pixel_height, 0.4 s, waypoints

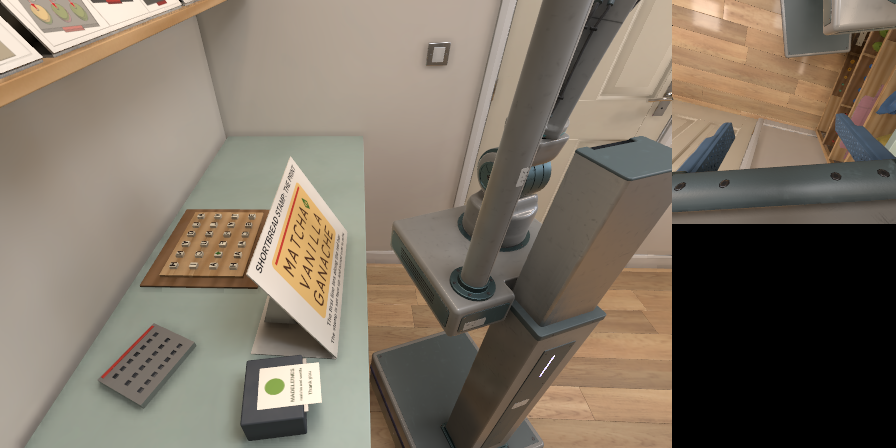R 525 388 914, 0 100 0, -96 0 -30, 110. Base. Camera 710, -2 64 77, 100 3 0

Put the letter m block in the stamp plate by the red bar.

R532116322 B500500637
